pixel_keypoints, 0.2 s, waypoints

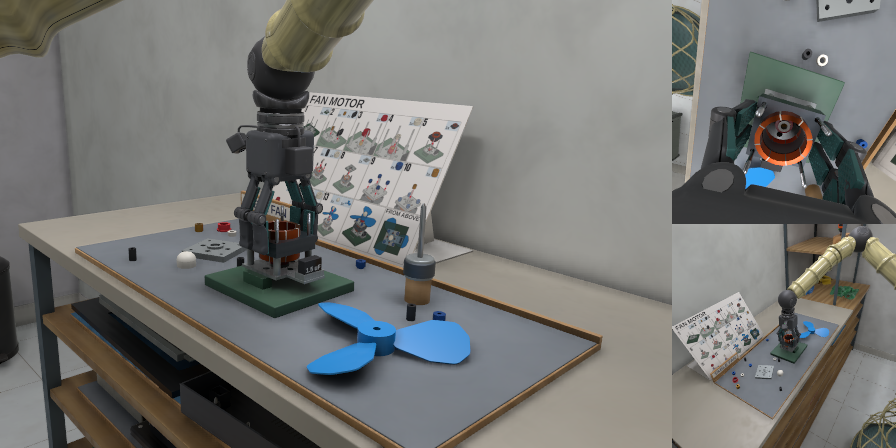R -80 17 853, -3 97 25, 70 -16 69, 77. Camera 326, 3 -97 -26

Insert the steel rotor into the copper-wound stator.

R444387499412523495470505503
